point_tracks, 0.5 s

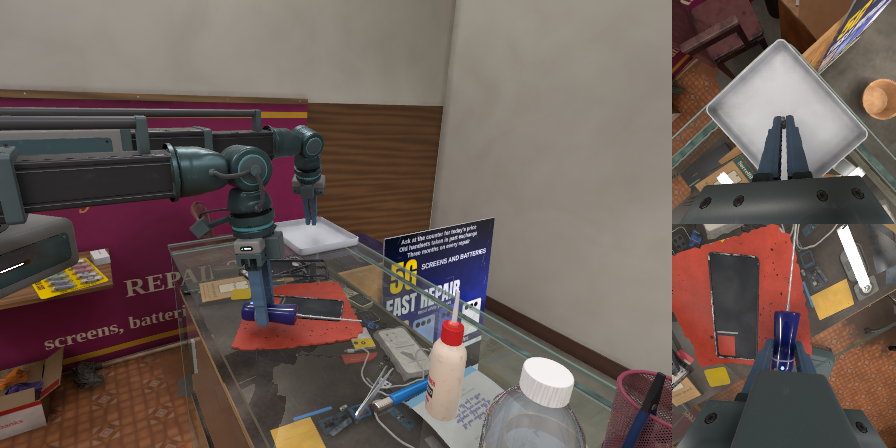R -116 144 630, 8 95 31, -10 31 -94, 30. L -69 -10 1063, 1 79 62, 99 6 -9, 5. Camera 378, 3 -95 -31
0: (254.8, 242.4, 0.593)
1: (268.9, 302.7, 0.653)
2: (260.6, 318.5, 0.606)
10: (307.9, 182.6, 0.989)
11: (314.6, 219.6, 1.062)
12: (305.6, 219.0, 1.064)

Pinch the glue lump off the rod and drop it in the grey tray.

0: (254.5, 244.1, 0.594)
1: (268.1, 305.2, 0.651)
2: (260.9, 319.1, 0.610)
10: (307.9, 183.5, 0.990)
11: (314.7, 220.4, 1.063)
12: (305.5, 219.8, 1.065)
